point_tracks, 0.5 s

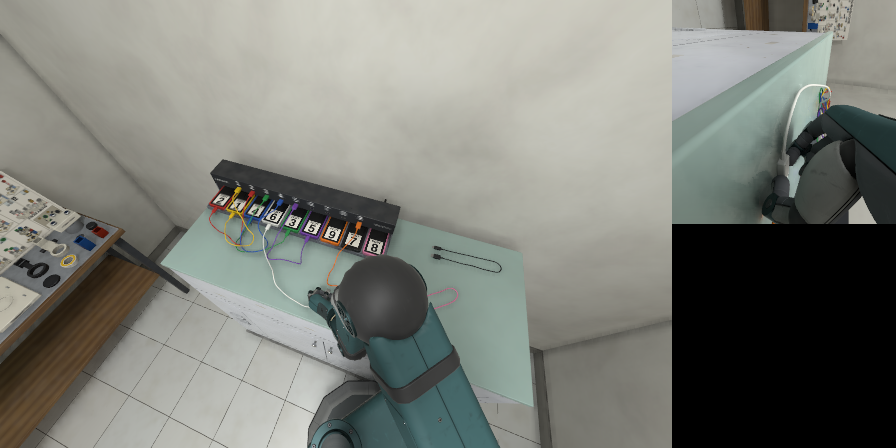R -26 217 803, 21 -22 95, -96 -24 16, 5, tips 17 33 105, 18 64 107, 6 44 67. Base. Head 60 55. Camera 784, 0 -57 -82
0: (316.4, 311.7, 0.689)
1: (330.8, 292.0, 0.801)
2: (323.2, 289.8, 0.805)
3: (0.017, 0.033, 0.105)
4: (0.018, 0.064, 0.107)
5: (0.006, 0.044, 0.067)
base: (0.000, 0.000, 0.000)
head: (1.046, 0.959)

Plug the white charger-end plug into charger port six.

0: (316.2, 312.9, 0.689)
1: (330.7, 293.0, 0.801)
2: (322.9, 290.7, 0.805)
3: (0.018, 0.033, 0.105)
